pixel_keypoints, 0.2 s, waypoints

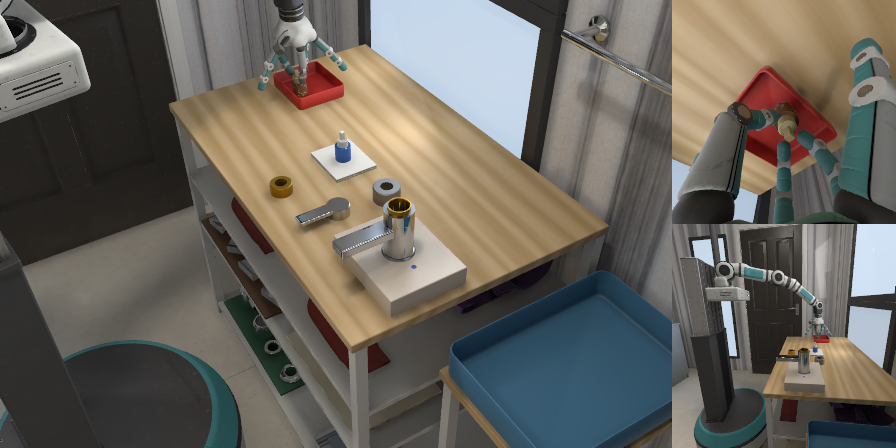R -91 -373 1782, 7 73 68, -31 -63 71, 34, tips 0 -25 146, 102 -33 138, 15 20 147, -15 20 147, -104 -34 136. Base. Camera 937, -4 -76 -65

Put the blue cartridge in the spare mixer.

R456193490465270489458252492t500496500i509497493m501502500r498503499l492497494 B500500500
